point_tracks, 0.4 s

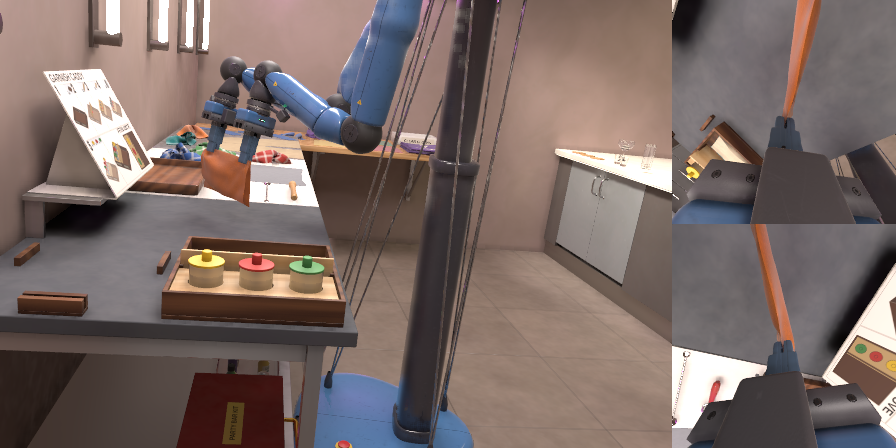R -347 -214 1637, -28 96 9, -69 -13 -71, 2. L -237 -169 1516, -28 96 9, 70 13 71, 2. Base. Camera 1286, 10 -96 -26
0: (223.1, 105.5, 1.626)
1: (215.2, 147.9, 1.645)
2: (208.7, 146.1, 1.629)
10: (256.6, 113.5, 1.505)
11: (247.8, 159.2, 1.524)
12: (240.9, 157.4, 1.509)
base: (0.000, 0.000, 0.000)

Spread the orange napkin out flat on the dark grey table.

0: (223.4, 105.9, 1.629)
1: (215.6, 148.3, 1.648)
2: (208.6, 146.4, 1.632)
10: (255.8, 113.9, 1.506)
11: (247.0, 159.5, 1.525)
12: (239.8, 157.6, 1.509)
